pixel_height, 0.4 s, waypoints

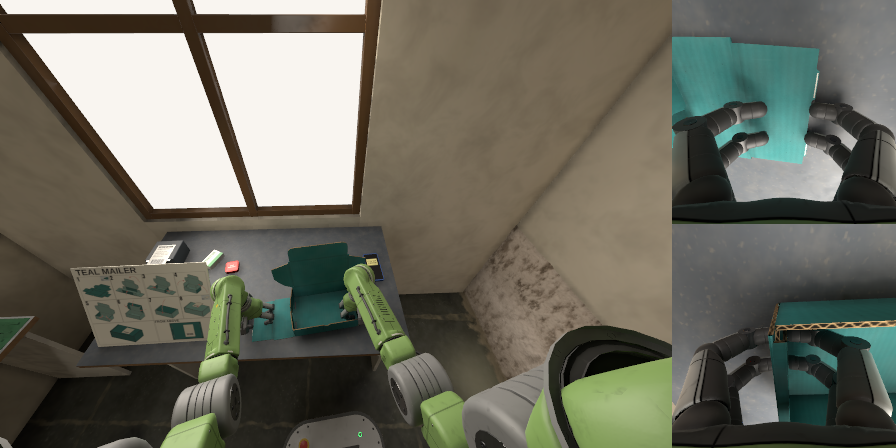R 73 852 371, 0 100 0, -99 0 -14, 4, tips 18 -12 129, 18 9 129, -18 9 130, -18 -12 129. L -283 863 348, 16 99 3, -97 17 -16, 41, tips 18 32 130, 18 -24 129, -18 -24 129, -18 31 130. Base. Camera 865, 0 70 71, 100 0 0

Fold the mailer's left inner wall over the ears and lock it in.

R353314006499500500496t500512492i500480487m500479485r500521487 L262320001501500488499t500497500i500499500m500498501r500497500 B500500500
